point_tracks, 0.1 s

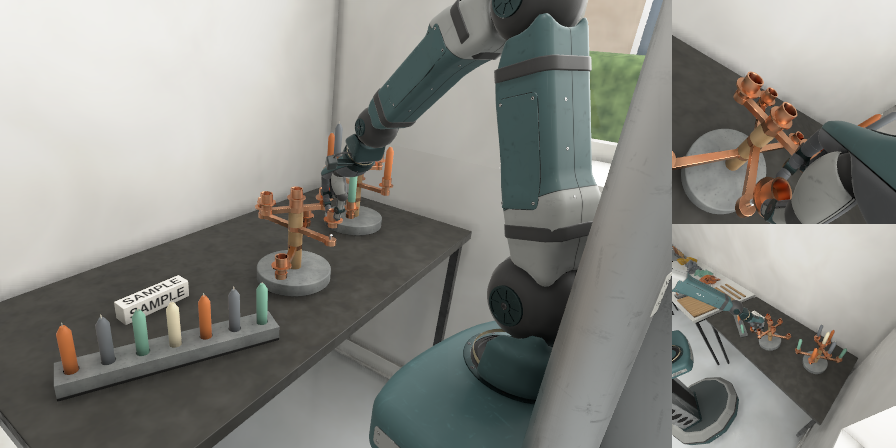R -6 -28 991, -7 91 40, -46 -39 80, 11, tips 15 29 124, 16 67 125, 6 45 63. Base. Camera 1342, 7 -91 -40
0: (335.9, 156.1, 0.943)
1: (335.5, 212.9, 0.978)
2: (328.8, 207.6, 1.004)
3: (0.015, 0.029, 0.124)
4: (0.016, 0.067, 0.125)
5: (0.006, 0.045, 0.063)
base: (0.000, 0.000, 0.000)

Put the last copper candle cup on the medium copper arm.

0: (335.1, 156.6, 0.943)
1: (333.7, 212.4, 0.983)
2: (329.4, 209.0, 0.999)
3: (0.015, 0.040, 0.121)
4: (0.017, 0.056, 0.122)
5: (0.006, 0.045, 0.062)
base: (0.000, 0.000, -0.001)
